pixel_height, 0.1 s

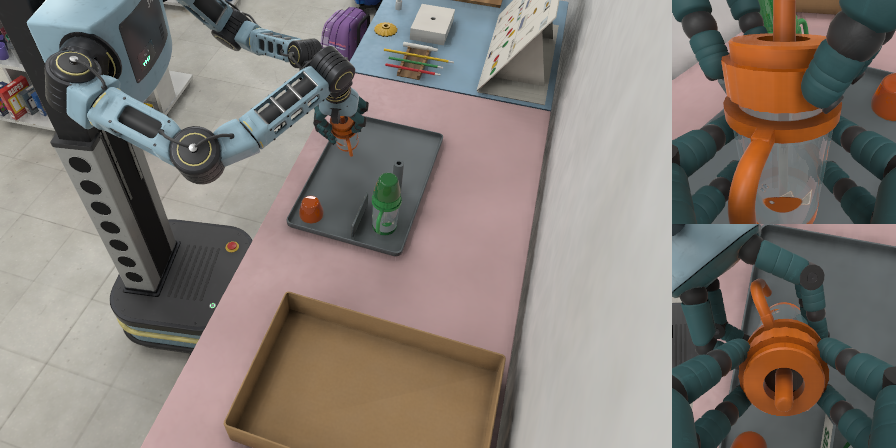R 6 882 1036, 9 91 40, 99 -3 -17, 43, tips 18 -30 131, 19 29 131, -19 29 131, -19 -29 131. L 10 939 1064, 43 45 -78, -90 25 -35, 51, tips 19 33 131, 19 -35 131, -19 -33 131, -19 32 131. Base. Camera 1060, -1 77 64, 100 1 0

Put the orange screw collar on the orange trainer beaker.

R342119178505546520485t499511498i501480495m501480495r501520495 L343130122500500500485t500471492i500547478m500546478r500456479 B500500500
